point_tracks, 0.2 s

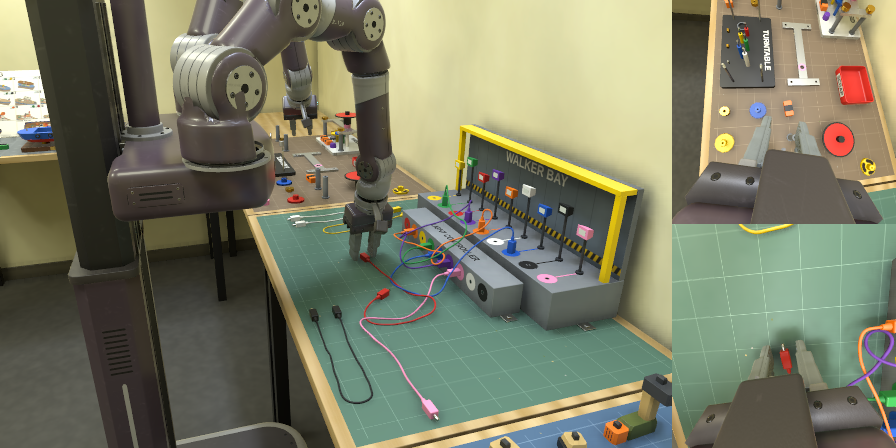R 61 61 1199, -8 81 58, 93 -15 35, 34. L -101 -279 1588, -1 49 87, 100 -6 4, 36. Base. Camera 531, -1 -92 -38
0: (368.6, 206.1, 1.129)
1: (351.1, 252.5, 1.190)
2: (372.9, 248.3, 1.209)
10: (298.7, 100.8, 1.483)
11: (310.2, 128.2, 1.589)
12: (291.3, 129.1, 1.587)
base: (0.000, 0.000, 0.000)

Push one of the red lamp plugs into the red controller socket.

0: (370.2, 203.1, 1.119)
1: (352.5, 250.1, 1.180)
2: (374.5, 245.9, 1.198)
10: (298.6, 100.8, 1.483)
11: (310.1, 128.2, 1.589)
12: (291.3, 129.1, 1.587)
